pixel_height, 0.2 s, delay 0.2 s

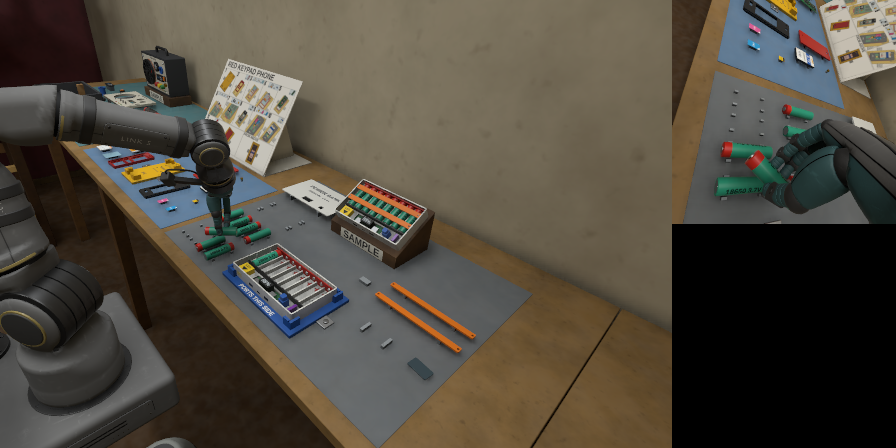R -216 448 702, 3 97 -22, -5 22 97, 13, tips 13 26 104, 20 52 105, 5 52 106. Base. Camera 508, 3 52 86, 100 -6 0

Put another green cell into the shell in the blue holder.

R231231065494538499487t501510497i500496498m500495497 B500500500
